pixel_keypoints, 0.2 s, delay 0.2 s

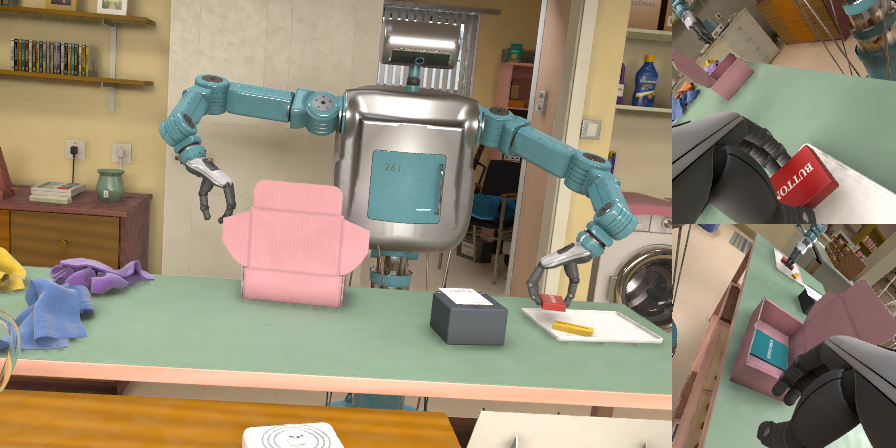R -283 -19 1659, -8 98 18, 91 14 -39, 29, tips 15 25 124, 22 69 125, 4 70 125. L 482 168 1573, -8 98 18, 98 11 -18, 45, tips 16 -16 124, 21 -76 125, 4 -76 125. Base. Camera 460, 8 -98 -18

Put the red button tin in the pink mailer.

R382411500370484501389489499t500500500i500500500m500500500 L704477504707556506684553503t501484497i500510498m500508498 B500500500
